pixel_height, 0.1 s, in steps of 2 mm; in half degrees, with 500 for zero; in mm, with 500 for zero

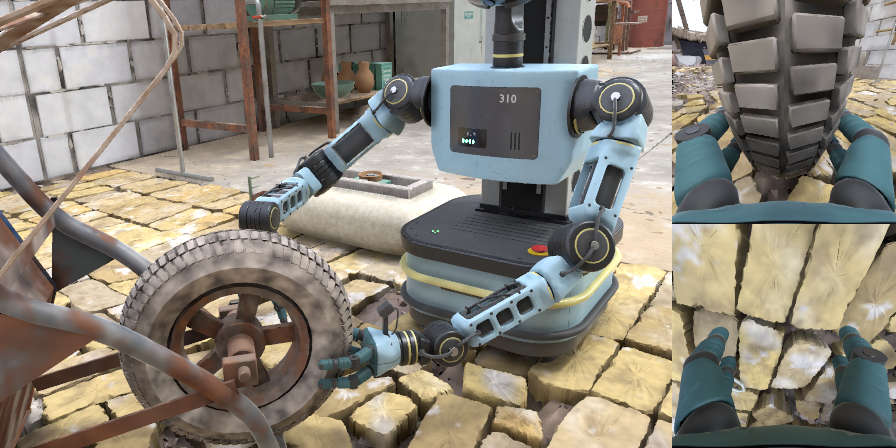R -173 598 1187, 0 100 0, 78 0 -62, 112, tips 19 -66 131, 19 66 131, -19 66 131, -19 -66 131. L -53 541 907, -98 -4 -21, -21 0 98, 89, tips 19 52 131, 19 -53 131, -19 -49 132, -19 52 131. Camera 722, -2 32 95, 100 5 0

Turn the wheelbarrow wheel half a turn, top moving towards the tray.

R268314062500500500500 L322343103503500488484t500492501i500513502m500509501r500488502
